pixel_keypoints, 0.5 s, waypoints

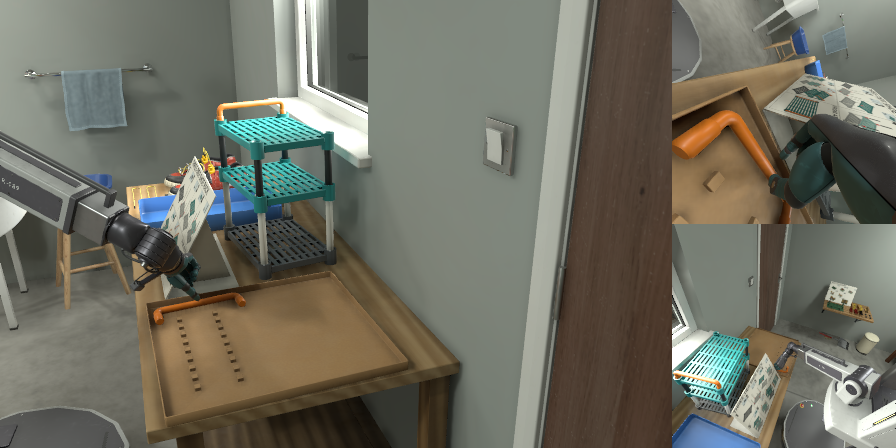R -353 170 1517, 47 73 50, -41 -32 85, 9, tips 15 27 122, 15 67 123, 6 36 87, -8 32 78, -18 32 71. Base. Camera 738, -2 -93 -36

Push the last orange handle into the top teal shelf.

R329563505360617505357609504t500500500i499500500m500499500r500499499l500500501 B500500500
